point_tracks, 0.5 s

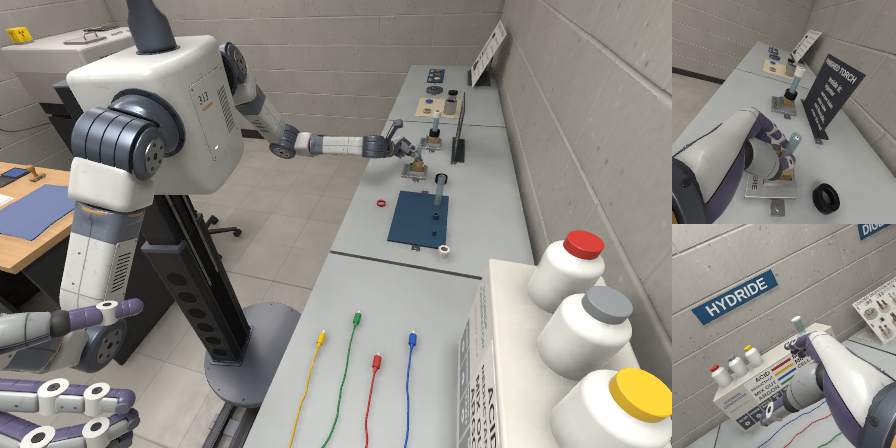R -176 104 265, 88 -2 47, 44 38 -81, 96, tips 15 -12 123, 21 106 124, 4 106 125, -13 107 122, -28 104 102. L 299 -256 1174, 86 39 34, -3 69 -72, 4, tips 15 -34 124, 16 -59 125, 7 -45 62, -10 -42 56, -22 -42 51. Base. Camera 1513, -6 -76 -65
0: (-98.4, 385.9, 0.208)
1: (127.9, 307.2, 0.312)
2: (114.0, 408.0, 0.218)
3: (0.015, -0.012, 0.123)
4: (0.021, 0.106, 0.124)
5: (0.004, 0.106, 0.125)
6: (-0.013, 0.107, 0.122)
7: (-0.028, 0.104, 0.102)
10: (390.3, 137.7, 1.134)
11: (416.9, 155.1, 1.165)
12: (415.9, 151.7, 1.182)
13: (0.015, -0.034, 0.124)
14: (0.016, -0.059, 0.125)
15: (0.007, -0.045, 0.062)
16: (-0.010, -0.042, 0.056)
17: (-0.022, -0.042, 0.051)
base: (0.000, 0.000, 0.000)

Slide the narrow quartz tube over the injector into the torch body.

0: (-97.9, 385.7, 0.208)
1: (128.2, 307.1, 0.312)
2: (114.4, 407.8, 0.218)
10: (390.4, 137.8, 1.134)
11: (417.1, 155.9, 1.163)
12: (415.8, 151.4, 1.186)
13: (0.015, -0.028, 0.124)
14: (0.016, -0.065, 0.125)
16: (-0.010, -0.043, 0.056)
